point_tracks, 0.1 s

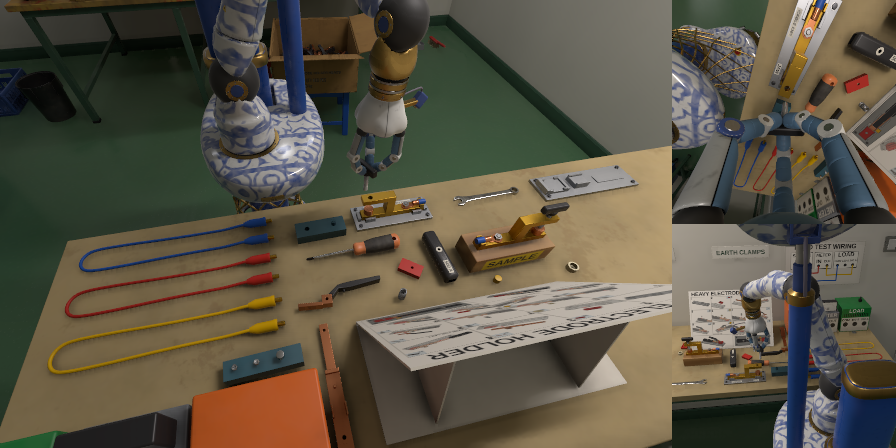R 68 -115 626, -9 64 76, 9 77 -64, 10, tips 0 -11 145, 8 3 145, -17 9 147. Base. Camera 583, 1 -62 -78
0: (381.6, 107.9, 0.535)
1: (368.4, 159.3, 0.636)
2: (370.8, 169.2, 0.617)
3: (0.000, -0.011, 0.145)
4: (0.008, 0.003, 0.145)
5: (-0.017, 0.009, 0.147)
base: (0.000, 0.000, 0.000)

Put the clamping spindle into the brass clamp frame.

0: (388.9, 112.7, 0.545)
1: (375.5, 163.7, 0.644)
2: (376.3, 170.3, 0.631)
3: (0.000, -0.009, 0.144)
4: (0.001, 0.001, 0.142)
5: (-0.008, 0.004, 0.143)
